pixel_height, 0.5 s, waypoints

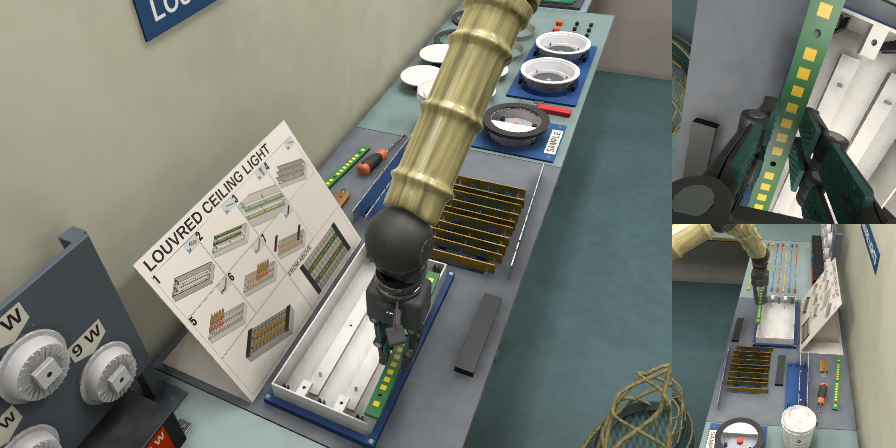R 40 721 521, 0 100 0, -91 0 42, 21. Camera 812, -5 66 75, 100 8 0

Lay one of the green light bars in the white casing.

R351317081500506500479
